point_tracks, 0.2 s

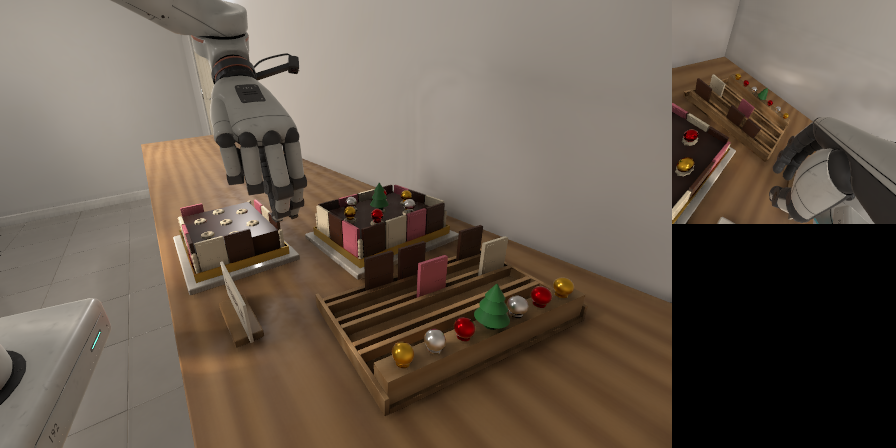R -88 -32 523, 6 91 41, 46 34 -82, 19, tips 21 46 177, 34 86 178, 9 87 178, -14 57 93, -30 54 82. Camera 1121, -6 -91 -41
0: (269.0, 125.2, 0.473)
1: (275.5, 199.6, 0.539)
2: (283.5, 206.8, 0.507)
3: (0.021, 0.046, 0.177)
4: (0.034, 0.086, 0.178)
5: (0.009, 0.087, 0.178)
6: (-0.014, 0.057, 0.093)
7: (-0.030, 0.054, 0.082)

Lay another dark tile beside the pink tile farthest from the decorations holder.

0: (301.4, 129.9, 0.457)
1: (305.0, 206.3, 0.522)
2: (314.8, 214.0, 0.489)
4: (0.033, 0.086, 0.178)
5: (0.009, 0.086, 0.178)
7: (-0.030, 0.055, 0.084)
